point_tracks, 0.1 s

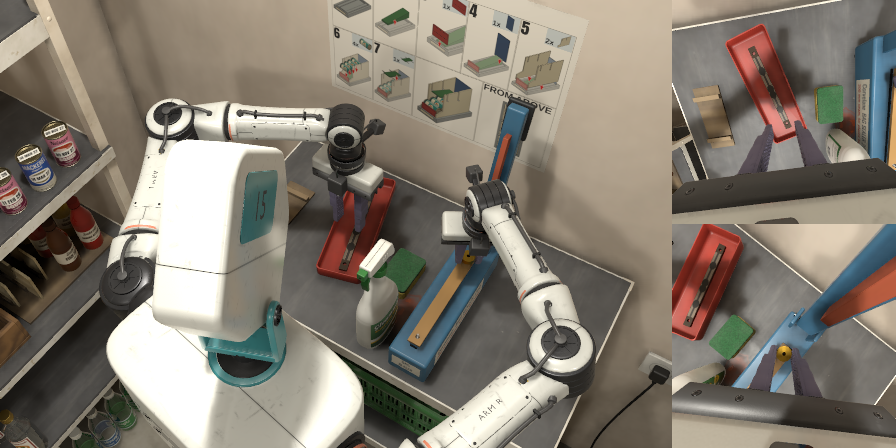R 259 63 1382, 5 38 92, 100 2 -6, 27. L 27 -10 1419, 4 61 79, 83 42 -36, 40. Camera 1253, -4 -61 -79
0: (475.9, 232.2, 1.272)
1: (455.5, 254.8, 1.384)
2: (479.6, 255.4, 1.381)
10: (346.8, 178.4, 1.324)
11: (360.9, 224.1, 1.409)
12: (335.8, 211.7, 1.430)

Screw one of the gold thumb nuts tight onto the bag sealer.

0: (467.9, 230.1, 1.275)
1: (458.6, 250.7, 1.389)
2: (476.7, 258.7, 1.377)
10: (347.0, 178.3, 1.324)
11: (361.0, 224.0, 1.408)
12: (335.9, 211.6, 1.430)
